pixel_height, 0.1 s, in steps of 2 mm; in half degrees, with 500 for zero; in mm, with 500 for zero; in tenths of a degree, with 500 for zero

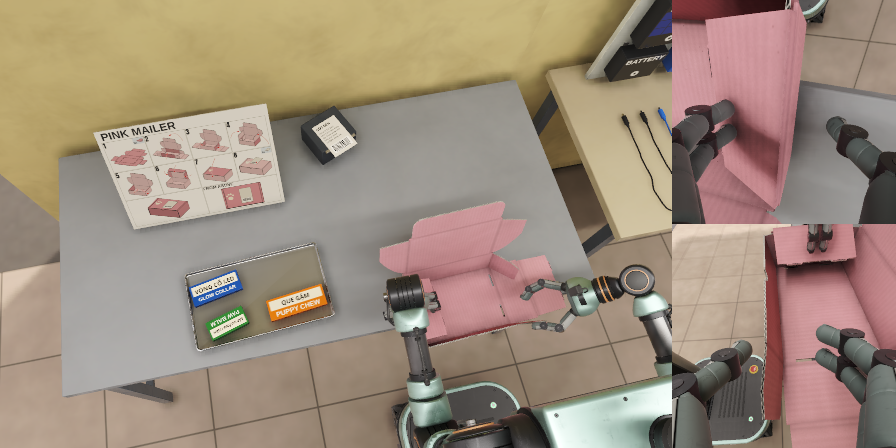R 482 1274 296, -80 57 -16, -19 0 98, 55, tips 0 -36 146, 12 35 147, -12 35 147. L 198 1318 304, 20 98 6, -94 21 -26, 78, tips 0 46 146, 12 -49 146, -12 -49 146. Base. Camera 2185, 1 93 38, 100 -1 0

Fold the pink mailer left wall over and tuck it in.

R532309455500500500501t500499500i500500500m500501500 L411311431498500503482t500500500i500512501m500512501 B500500500
